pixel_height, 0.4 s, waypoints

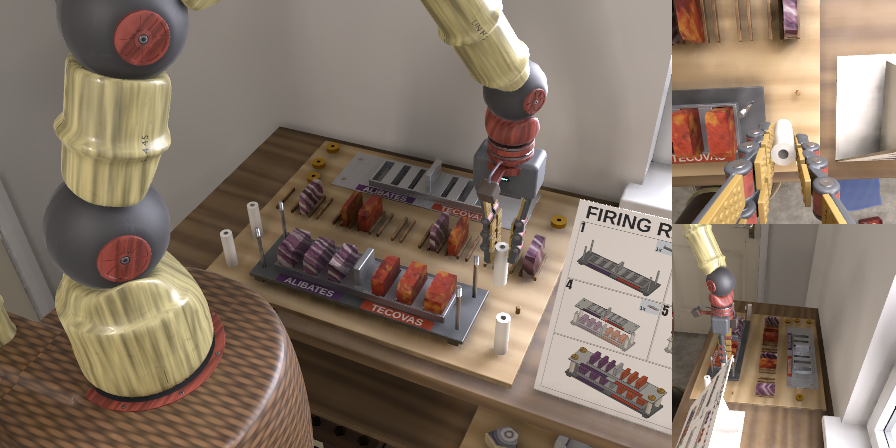R 197 780 872, 1 100 0, 88 0 -47, 19. Base. Camera 956, -5 63 77, 100 8 0

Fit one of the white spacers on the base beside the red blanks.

R464242213499500501481 B500500500
